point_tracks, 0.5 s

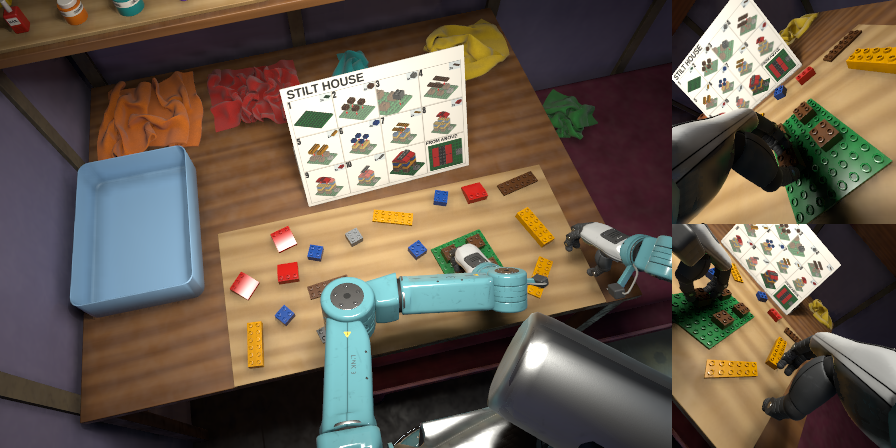R 510 70 1021, 7 46 89, -38 -81 45, 47, tips 15 15 124, 24 78 125, 6 78 125. L 286 111 1086, 7 45 89, 39 81 -44, 25, tips 13 -27 124, 23 -66 125, 5 -67 125. Base. Camera 1851, -7 -46 -89
0: (605.8, 231.0, 0.915)
1: (591.5, 270.7, 1.006)
2: (572.0, 243.3, 1.036)
3: (0.015, 0.015, 0.124)
4: (0.024, 0.078, 0.125)
5: (0.006, 0.078, 0.125)
10: (475.4, 252.1, 0.979)
11: (470.5, 282.5, 1.076)
12: (460.2, 265.0, 1.096)
13: (0.013, -0.027, 0.124)
14: (0.023, -0.066, 0.125)
15: (0.005, -0.067, 0.125)
base: (0.000, 0.000, 0.000)

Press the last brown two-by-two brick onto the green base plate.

0: (605.5, 230.5, 0.916)
1: (591.3, 270.4, 1.007)
2: (571.7, 242.9, 1.038)
10: (474.1, 253.7, 0.988)
11: (467.5, 281.5, 1.087)
12: (460.7, 269.8, 1.101)
13: (0.019, -0.059, 0.111)
14: (0.021, -0.050, 0.120)
15: (0.005, -0.052, 0.119)
